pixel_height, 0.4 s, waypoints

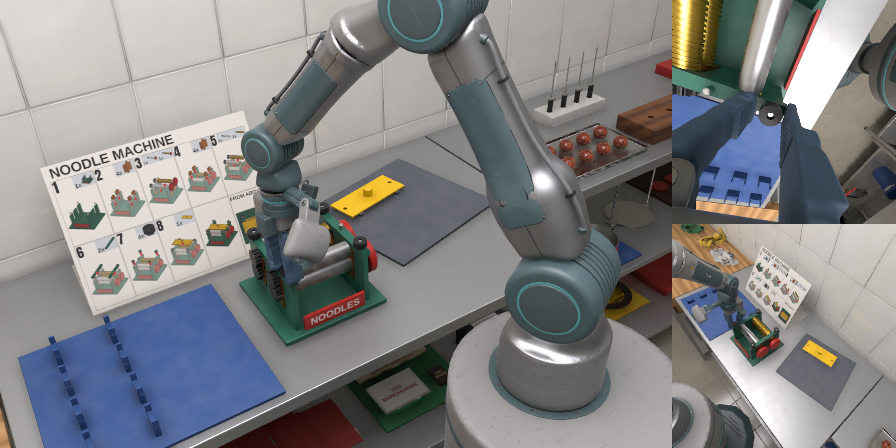R -118 783 975, 4 100 -7, 59 -8 -80, 34. Base. Camera 928, -3 57 82, 100 5 0

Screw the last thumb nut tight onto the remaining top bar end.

R295268146501398500500 B500500500
